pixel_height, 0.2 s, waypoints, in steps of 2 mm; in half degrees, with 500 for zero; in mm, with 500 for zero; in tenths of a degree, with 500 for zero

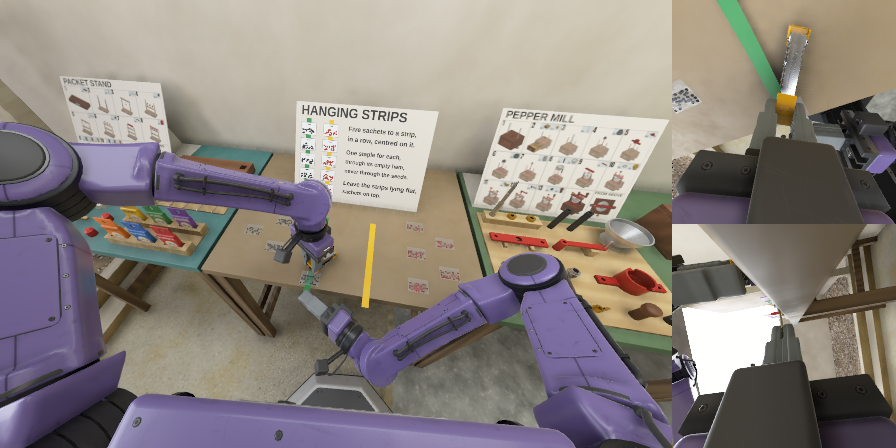R -75 544 219, -76 0 65, 0 100 0, 2. L -59 503 294, -5 100 -5, 70 0 -71, 20. Base. Camera 1307, 0 76 64, 100 0 0

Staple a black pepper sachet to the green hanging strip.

R305297382501499500499 L312263402500500500480 B500500500
